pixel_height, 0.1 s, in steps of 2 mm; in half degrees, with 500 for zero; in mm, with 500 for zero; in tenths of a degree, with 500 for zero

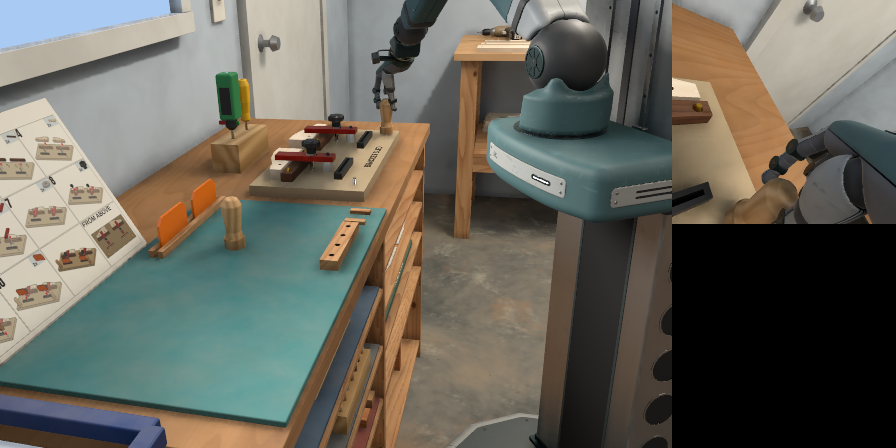R 120 380 1680, -1 100 4, -28 -4 96, 5, tips 1 33 125, 31 64 126, 6 44 70. Base. Camera 1284, -1 39 92, 100 3 0

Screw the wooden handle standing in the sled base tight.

R386104452500500500495t513511497i491488495m500500501 B500500500
